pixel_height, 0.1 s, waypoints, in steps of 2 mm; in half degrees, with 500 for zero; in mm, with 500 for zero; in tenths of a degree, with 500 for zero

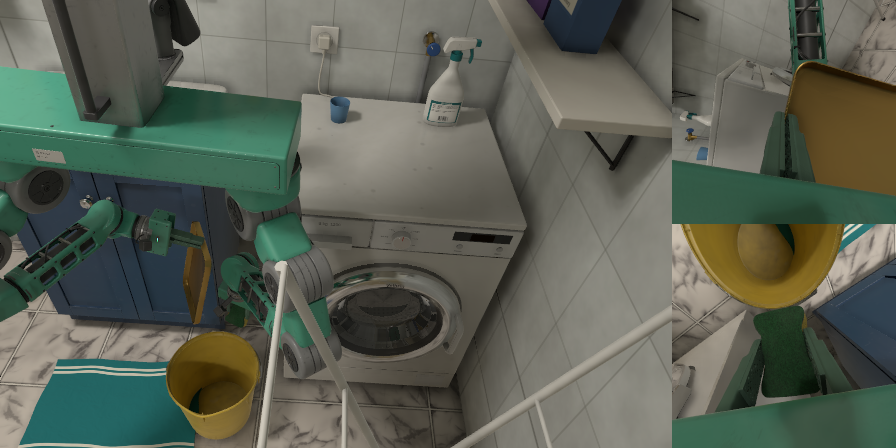R -191 1252 891, -8 99 14, -94 -13 33, 49. L -257 940 873, 97 22 -7, -22 97 -9, 3. Base. Camera 1667, 6 69 72, 100 -8 0

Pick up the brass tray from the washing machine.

R230338172489473498498 L202256343500497500498 B500500500
